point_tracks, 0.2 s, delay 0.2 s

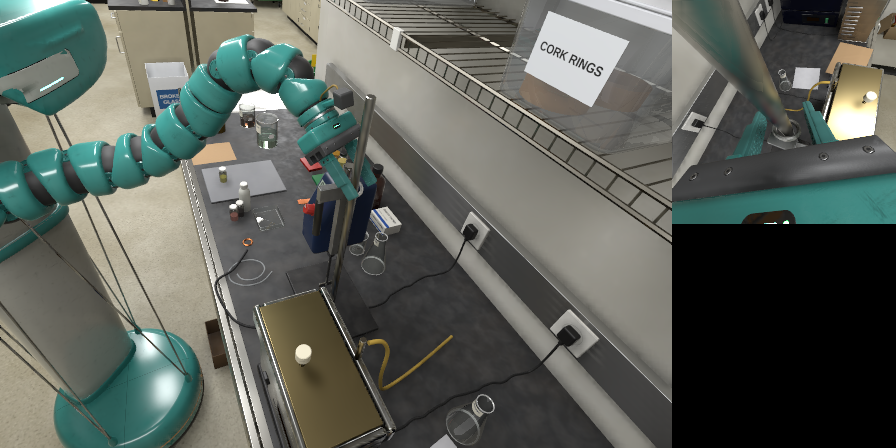R 42 -68 648, 53 84 15, -59 49 -64, 50. Camera 1785, 12 -73 -68
0: (322.9, 124.4, 0.630)
1: (369.7, 176.3, 0.670)
2: (347.8, 193.0, 0.625)

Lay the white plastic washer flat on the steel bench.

0: (321.1, 124.7, 0.628)
1: (368.5, 176.2, 0.669)
2: (346.4, 193.4, 0.625)
